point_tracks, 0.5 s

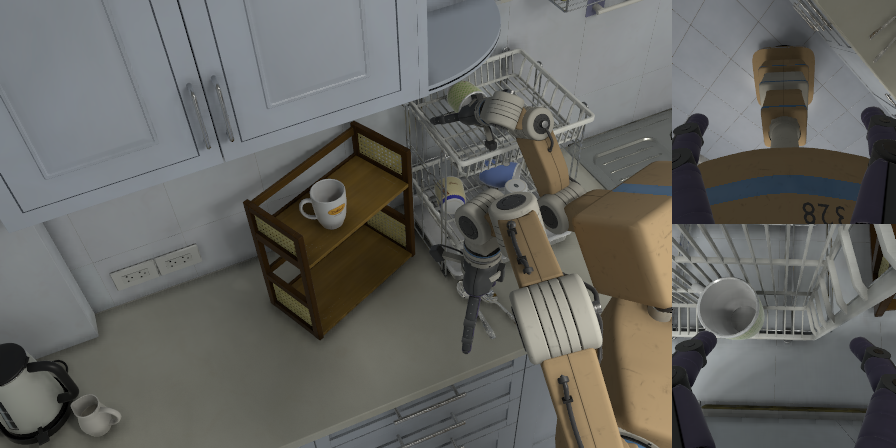R 293 -263 1721, -22 -14 97, -93 31 -17, 115, tips 0 -66 146, 0 65 147. L 247 152 1256, 11 69 71, 40 -69 60, 126, tips 0 75 146, 0 -74 147. Camera 1445, -11 -69 -72
0: (480.1, 110.9, 1.605)
1: (484.8, 103.5, 1.732)
2: (433.1, 119.8, 1.710)
3: (0.000, -0.066, 0.146)
4: (0.000, 0.065, 0.147)
10: (480.8, 265.8, 1.170)
11: (490.1, 279.9, 1.300)
12: (465.9, 344.5, 1.212)
13: (0.000, 0.075, 0.146)
14: (0.000, -0.074, 0.147)

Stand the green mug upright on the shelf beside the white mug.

0: (505.8, 85.8, 1.649)
1: (505.9, 86.5, 1.781)
2: (457.1, 100.3, 1.749)
4: (0.000, 0.066, 0.147)
10: (480.9, 265.8, 1.170)
11: (490.1, 279.9, 1.300)
12: (465.9, 344.5, 1.212)
